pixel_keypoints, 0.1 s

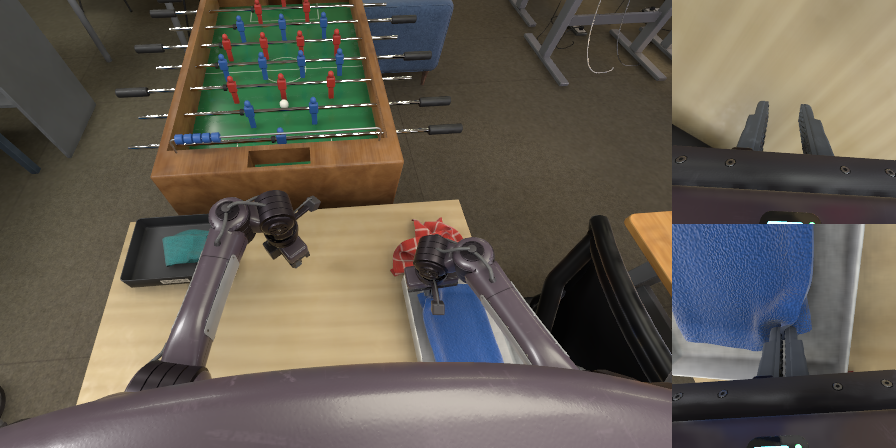R 234 167 813, 20 50 84, -98 18 13, 3. L -106 80 776, 3 48 88, 63 67 -39, 30. Base. Camera 814, 0 -53 -85

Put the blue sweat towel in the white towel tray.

R592571506596595505584598506 L447514500 B500500500
